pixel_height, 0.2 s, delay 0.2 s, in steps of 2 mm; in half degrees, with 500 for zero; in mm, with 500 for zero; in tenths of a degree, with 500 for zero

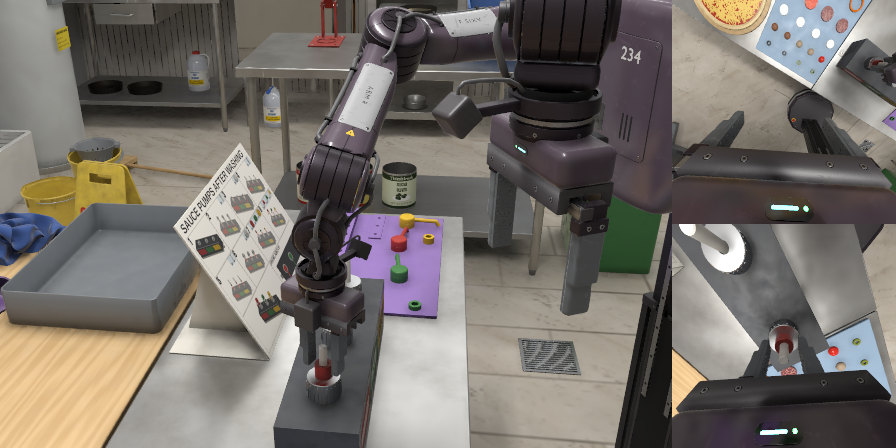R -29 629 848, -1 100 0, 83 0 -55, 38. L 164 305 544, 0 100 0, -29 0 96, 110. Base. Camera 1601, -1 44 90, 100 2 0

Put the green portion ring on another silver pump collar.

R336307515500500500504 L534262648 B500500500
